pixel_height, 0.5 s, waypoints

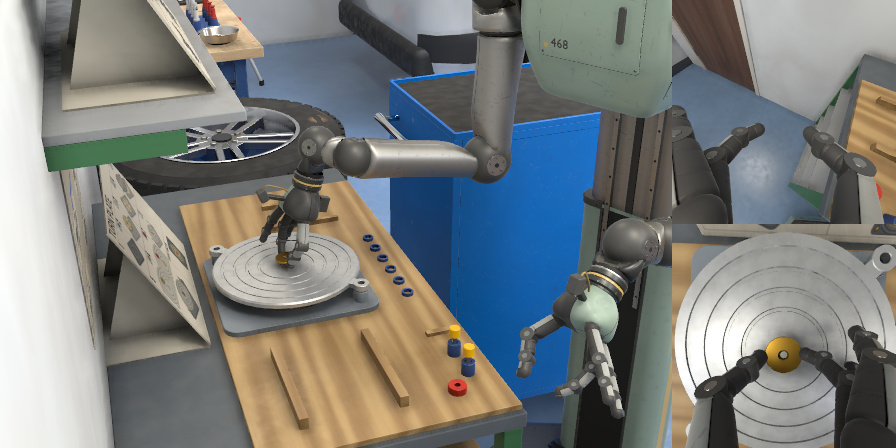R -129 829 1523, -31 94 -12, -40 -1 92, 36, tips 0 -28 145, 23 78 145, 0 25 146, -23 80 145. L 265 738 971, -60 59 -54, -67 0 75, 44, tips 0 32 145, 23 -103 129, 0 -30 146, -23 -103 129. Base. Camera 916, -2 45 89, 100 4 0

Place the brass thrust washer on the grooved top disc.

R286254084500500500485t500514496i500500500m500482494r500500500 L544377177500500500501i500500500m500500500r500500500 B500500500
